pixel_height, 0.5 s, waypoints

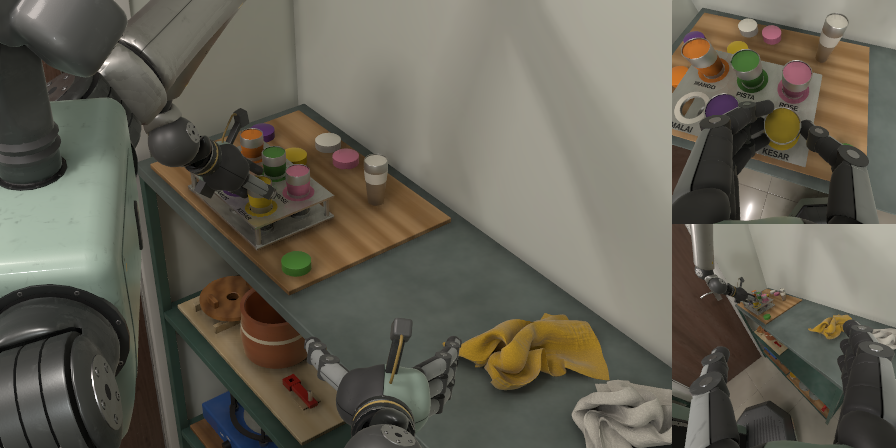R 32 804 883, 3 30 95, 99 13 -7, 126, tips 0 -75 145, 23 74 147, 0 74 147, -23 74 147. L -153 1014 1540, 46 71 54, 73 4 -68, 37, tips 0 26 145, 23 -20 145, 0 -28 147, -23 -23 146. Base. Camera 1122, -1 58 81, 100 2 0

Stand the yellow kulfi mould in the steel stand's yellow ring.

R382356318 L258188102499500499485t500492498i500500500m500511498r500502500 B500500500
